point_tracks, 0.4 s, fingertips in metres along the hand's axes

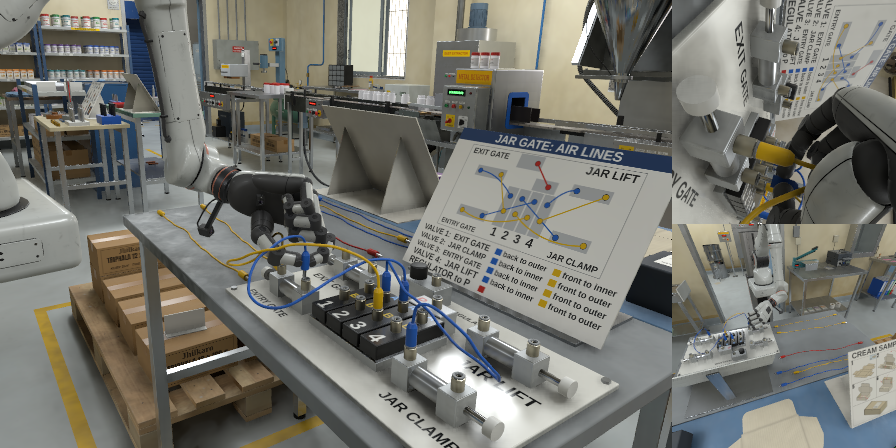R -45 61 830, 36 65 -67, 92 -13 37, 0, tips 22 52 155, 28 78 158, 9 64 88, -15 62 78, -32 60 71. Base. Camera 390, 2 -96 -29
0: (283.9, 213.1, 0.910)
1: (300.5, 263.2, 0.826)
2: (312.5, 261.2, 0.833)
3 thumb: (0.022, 0.052, 0.155)
4 index: (0.028, 0.078, 0.158)
5 middle: (0.009, 0.064, 0.088)
6 ring: (-0.015, 0.062, 0.078)
7 little: (-0.032, 0.060, 0.071)
base: (0.000, 0.000, 0.000)

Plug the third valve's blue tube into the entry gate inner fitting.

0: (283.7, 214.0, 0.910)
1: (300.2, 264.2, 0.826)
2: (312.2, 262.2, 0.834)
3 thumb: (0.027, 0.073, 0.144)
4 index: (0.030, 0.057, 0.145)
6 ring: (-0.015, 0.061, 0.079)
7 little: (-0.031, 0.060, 0.072)
